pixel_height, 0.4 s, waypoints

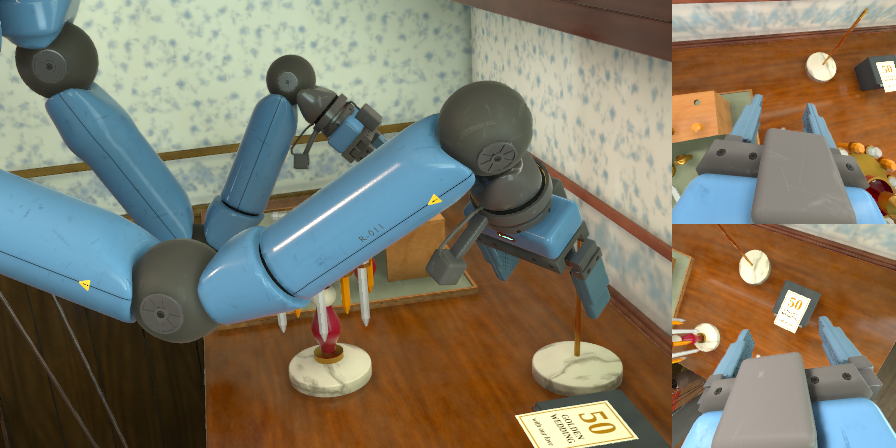R 183 353 711, 35 84 42, 67 9 -73, 94. L 71 379 1175, 71 70 -13, -18 0 -98, 59. Base. Camera 637, -3 36 93, 100 8 0

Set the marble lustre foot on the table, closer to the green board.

R547278285500500500500 L400173258500500500500 B503486496
